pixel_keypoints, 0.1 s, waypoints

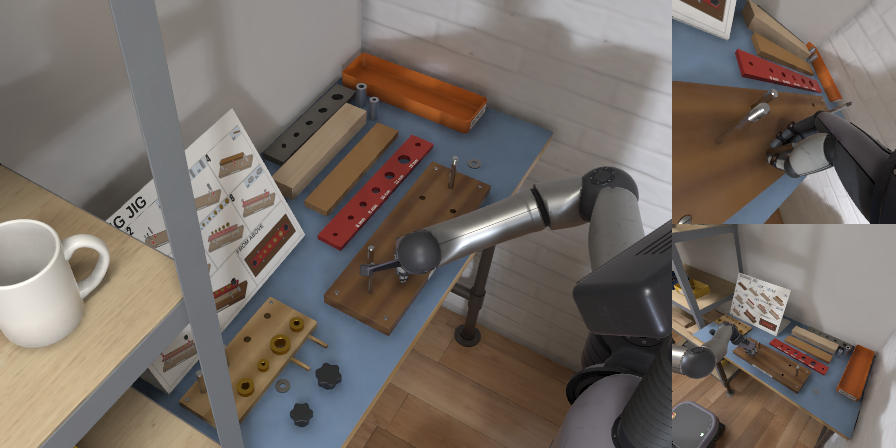R 124 91 1362, 0 67 74, 5 -74 67, 5, tips 13 29 104, 20 46 105, 5 47 105, -8 36 49. Base. Camera 1113, 0 -67 -74

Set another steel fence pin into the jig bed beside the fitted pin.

R570508499565578500565566497t500506498i499498499m500496498r500500500 B500501500
